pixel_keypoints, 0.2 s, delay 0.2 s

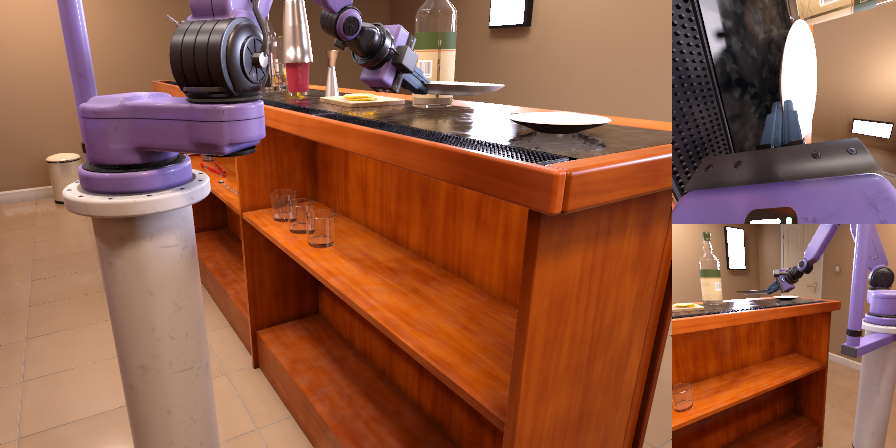R 148 -246 892, 65 24 72, 33 -95 1, 4. Camera 1126, -2 -95 -32

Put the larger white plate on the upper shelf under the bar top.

R532242496570295501573281501
